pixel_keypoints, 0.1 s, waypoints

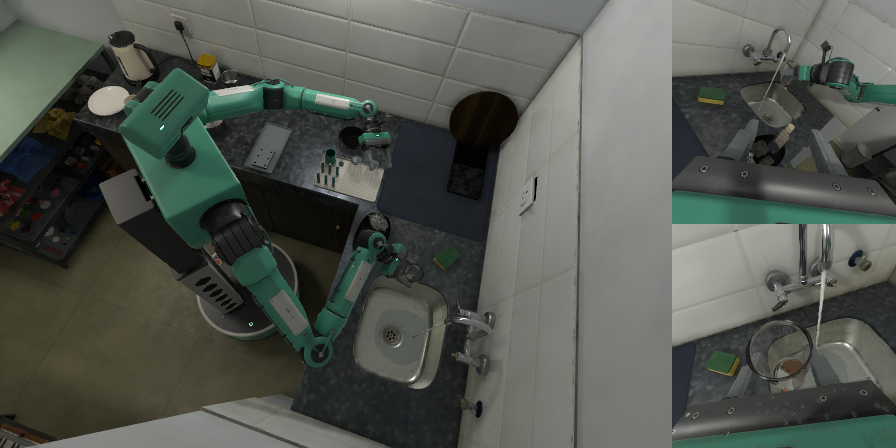R 262 180 1186, 71 59 39, -46 80 -39, 59. L 164 -214 1268, 21 98 -7, -88 16 -44, 68. Base. Camera 2223, 4 -42 -91

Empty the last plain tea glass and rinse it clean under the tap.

R551546499578562497570588500 L535364499532412500552409500 B508475466
